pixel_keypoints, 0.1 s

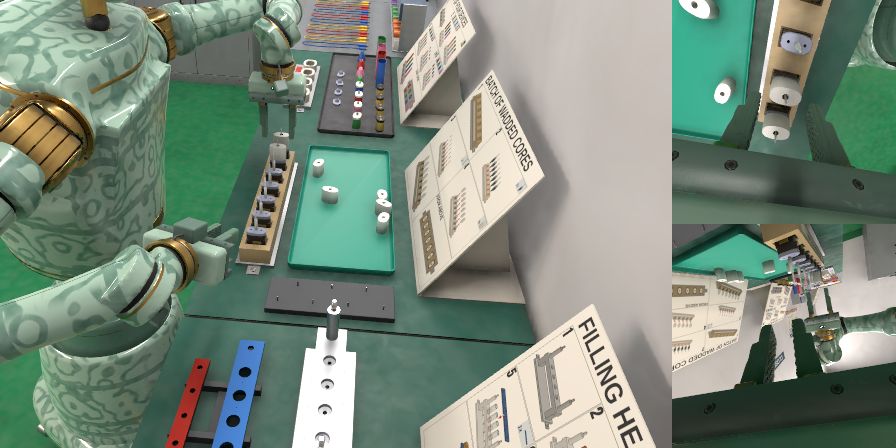R -169 15 815, 30 -26 92, -94 -25 23, 18. L -123 -197 1160, -5 80 60, -100 -8 2, 46. Base. Camera 678, 5 -80 -60

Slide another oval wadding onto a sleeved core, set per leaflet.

R342553500 L447273499432354495462354502
